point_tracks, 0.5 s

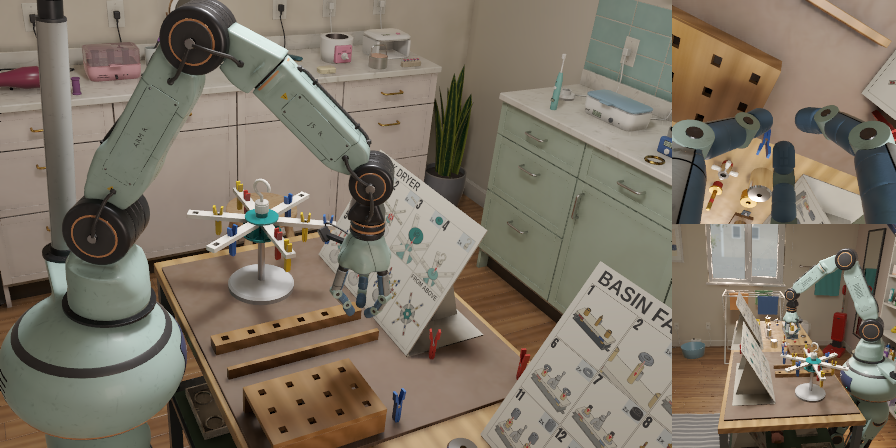R 43 148 1253, -6 89 46, 92 -13 37, 21, tips 0 -18 147, 16 9 147, -16 9 146. Base. Camera 910, 6 -88 -48
0: (364.5, 247.0, 1.198)
1: (348.8, 307.1, 1.246)
2: (369.4, 303.2, 1.261)
3: (0.000, -0.018, 0.147)
4: (0.016, 0.009, 0.147)
5: (-0.016, 0.009, 0.146)
base: (0.000, 0.000, 0.000)

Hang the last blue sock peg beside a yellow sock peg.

0: (405.1, 301.3, 1.147)
1: (387.0, 355.2, 1.211)
2: (409.0, 362.6, 1.196)
